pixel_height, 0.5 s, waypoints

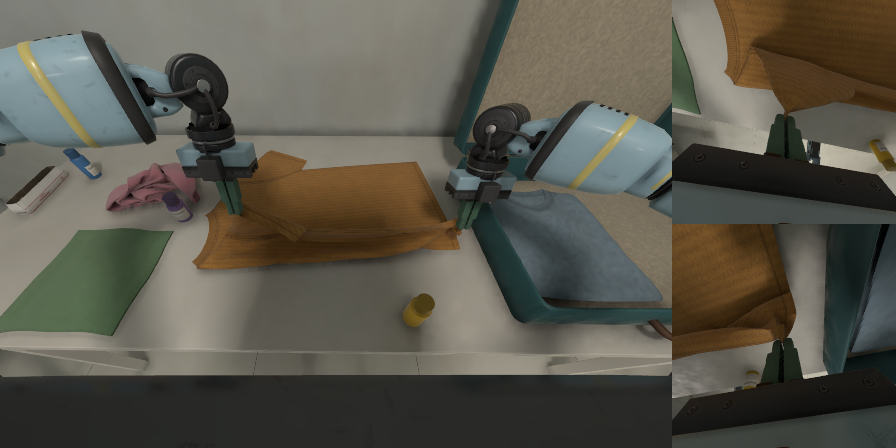R 293 402 322, 0 95 -30, 100 -1 0, 3. L -200 327 301, -1 97 -26, 100 1 0, 2. Base. Head 0 52. Camera 496, 0 78 62, 100 0 0

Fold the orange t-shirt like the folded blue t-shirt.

R473229110511500500502 L217219213496500500498 B500500500 E501500
